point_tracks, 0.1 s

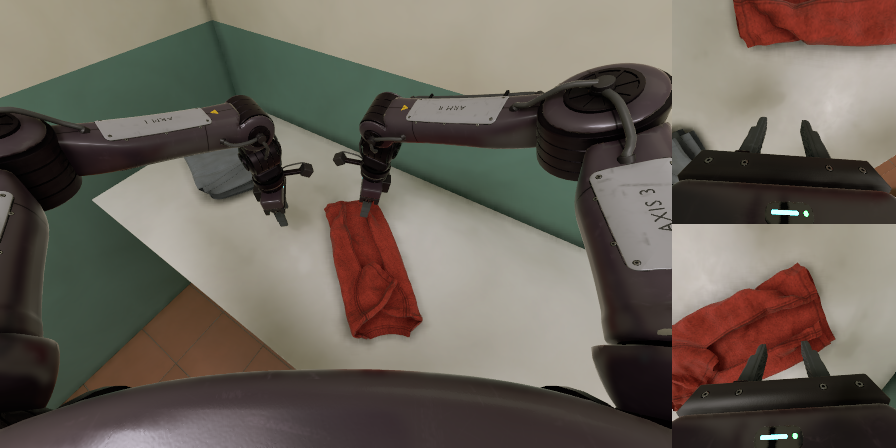R 82 -53 713, -7 56 82, 15 -81 57, 48. L -142 -28 689, 6 54 84, 9 83 -55, 48. Base. Head 0 54. Camera 637, 0 -58 -82
0: (372.5, 172.9, 0.614)
1: (363.2, 213.6, 0.694)
2: (365.2, 194.8, 0.732)
10: (270.5, 182.6, 0.588)
11: (282.3, 223.0, 0.670)
12: (282.9, 202.6, 0.707)
base: (0.000, 0.000, 0.000)
head: (0.000, 0.949)

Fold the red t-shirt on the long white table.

0: (378.1, 166.1, 0.627)
1: (369.5, 207.0, 0.706)
2: (367.7, 188.4, 0.745)
10: (284.6, 176.1, 0.599)
11: (295.8, 216.6, 0.682)
12: (294.6, 196.2, 0.720)
head: (0.000, 0.947)
